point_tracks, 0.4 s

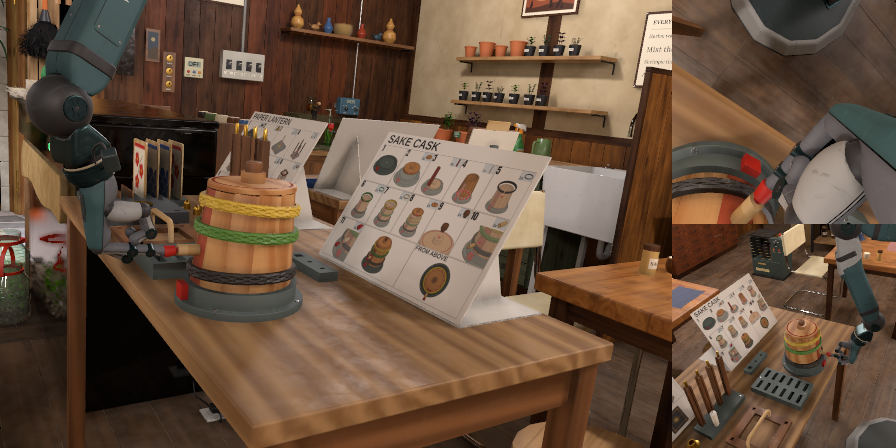R -258 37 873, 69 41 59, -59 80 13, 0, tips 21 44 80, 17 46 124, 6 44 74. Base. Camera 323, 9 -98 -20
0: (77.4, 213.6, 0.802)
1: (159.8, 243.2, 0.871)
2: (152.2, 254.2, 0.874)
3: (0.021, 0.044, 0.080)
4: (0.017, 0.046, 0.124)
5: (0.006, 0.044, 0.074)
base: (0.000, 0.000, 0.000)

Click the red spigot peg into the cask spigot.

0: (92.2, 214.5, 0.819)
1: (172.5, 241.8, 0.888)
2: (165.2, 252.6, 0.892)
3: (0.021, 0.044, 0.081)
5: (0.006, 0.043, 0.074)
